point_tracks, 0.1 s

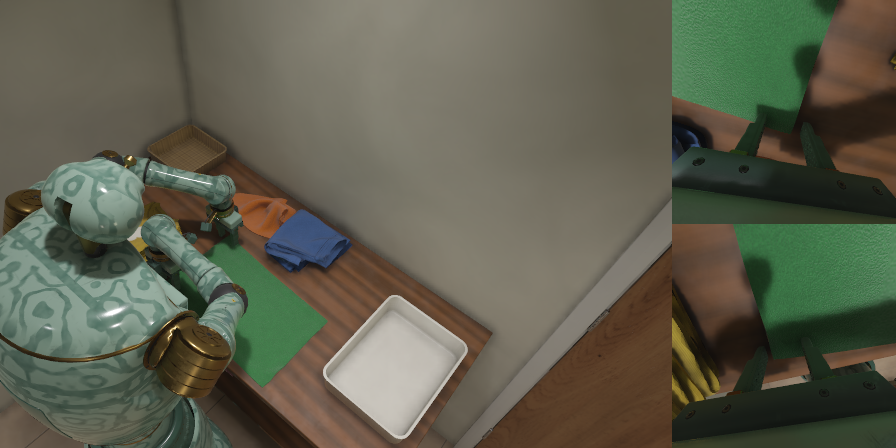R -479 167 1432, -9 72 69, 79 47 -39, 48. L -338 41 1561, -3 66 75, -79 -48 39, 48. Base. Camera 1249, 10 -65 -75
0: (162.7, 252.7, 1.350)
1: (161.0, 274.9, 1.445)
2: (176.6, 287.1, 1.419)
10: (222.2, 209.9, 1.471)
11: (219.9, 230.8, 1.574)
12: (235.1, 241.3, 1.547)
base: (0.000, 0.000, 0.000)

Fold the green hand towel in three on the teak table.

0: (162.9, 253.4, 1.351)
1: (161.1, 275.6, 1.447)
2: (176.7, 287.8, 1.421)
10: (222.2, 210.7, 1.473)
11: (220.0, 231.5, 1.576)
12: (235.2, 242.0, 1.550)
